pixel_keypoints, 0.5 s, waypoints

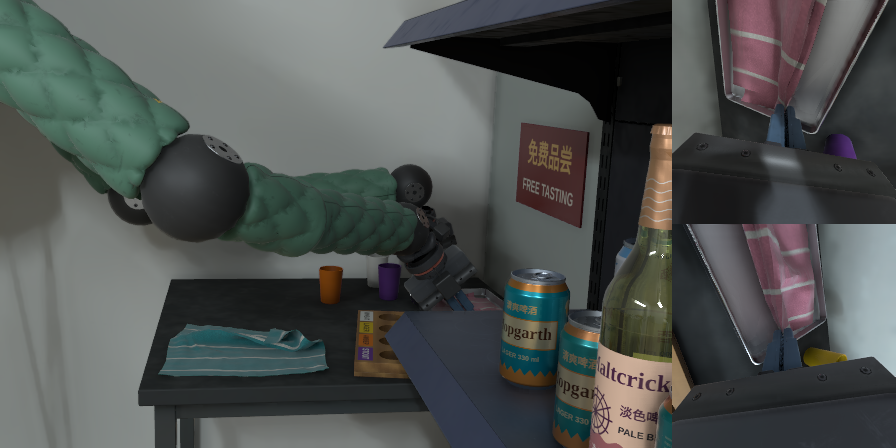R 232 161 1348, 60 73 33, 78 -62 -2, 2. L 201 118 1564, 29 90 31, -94 33 -8, 2. Base. Camera 1228, 3 -98 -18

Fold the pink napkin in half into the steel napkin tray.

R589574501622655501634641501 L583514501589598501602593501 B500500500
